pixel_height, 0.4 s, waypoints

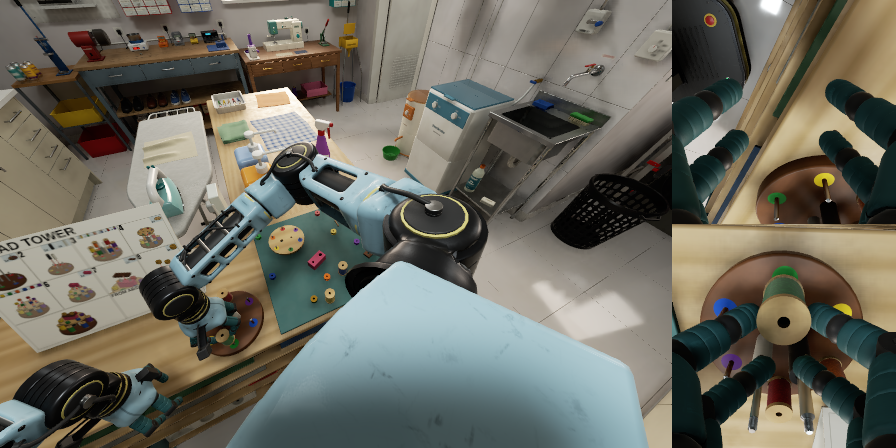R -278 583 150, 0 100 0, -89 0 -46, 24, tips 19 -20 131, 19 20 131, -19 14 129, -19 -14 129. L -373 608 17, 1 100 0, -78 0 62, 48, tips 19 32 131, 19 -32 131, -19 -32 131, -19 32 131. Base. Head -60 50. Camera 685, 0 77 64, 100 0 0

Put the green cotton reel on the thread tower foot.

R221328094500500500485t500506499i500490497m500498500r500502500 L160397077500500500499t500500500i500500500m500500500r500501500 E500500
